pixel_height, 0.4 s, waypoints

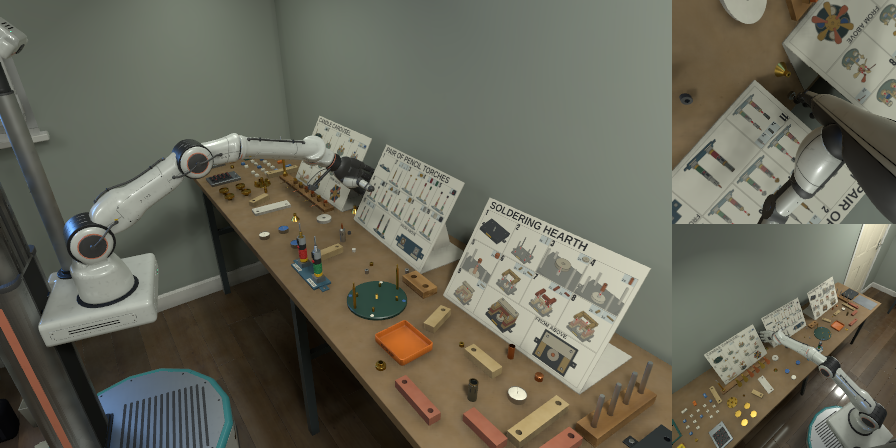R 109 719 1528, 84 39 -38, 14 52 84, 136, tips 21 -53 149, 37 195 144, 6 213 149, -24 190 149, -54 175 121. Base. Camera 827, -3 48 88, 100 7 0

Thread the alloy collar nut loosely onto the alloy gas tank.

R383193104500499499500t499500500i500500500m500499501l500500500 B500500500
